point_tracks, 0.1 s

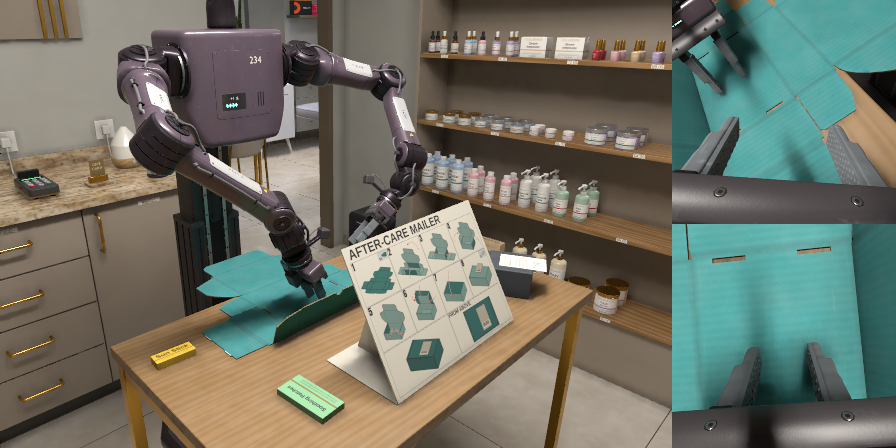R -49 180 1314, 30 75 59, 69 26 -68, 41. L 58 41 1442, -65 74 -15, -19 4 98, 78. Base. Camera 1454, 0 -93 -36
0: (299.2, 260.8, 1.243)
1: (307.5, 290.7, 1.334)
2: (323.6, 299.2, 1.293)
10: (383.8, 205.6, 1.460)
11: (352.1, 238.1, 1.490)
12: (360.2, 237.7, 1.394)
base: (0.000, 0.000, 0.000)

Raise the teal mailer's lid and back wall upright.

0: (298.8, 264.2, 1.247)
1: (307.1, 293.8, 1.338)
2: (323.1, 302.4, 1.297)
10: (373.7, 204.5, 1.496)
11: (343.6, 237.8, 1.518)
12: (349.0, 231.9, 1.421)
